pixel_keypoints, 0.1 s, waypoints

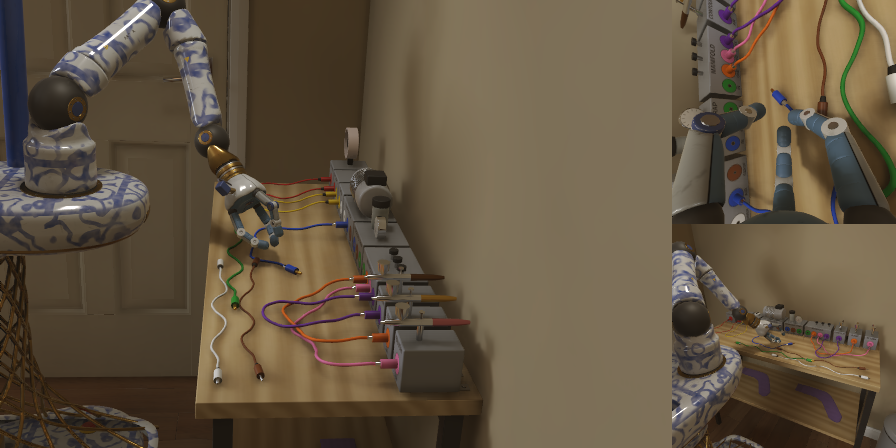R -135 31 1624, 51 82 -25, -52 53 67, 24, tips 0 -32 146, 12 7 147, -12 7 147. Base. Camera 660, 6 -93 -35

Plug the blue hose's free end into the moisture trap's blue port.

R415477494450540492439559495i500500500m500500500 B500500500
